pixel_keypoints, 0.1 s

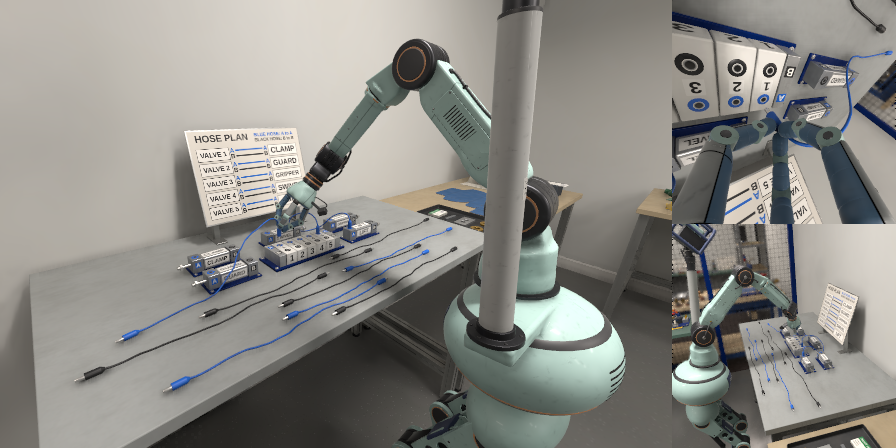R -170 2 988, -62 78 9, -68 -47 -56, 6, tips 0 -19 147, 7 -2 142, -6 -2 142. Base. Camera 1321, 3 -93 -36

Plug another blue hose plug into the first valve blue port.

R467454500447505502439497497t500501499i486498492m514497492 B500500500
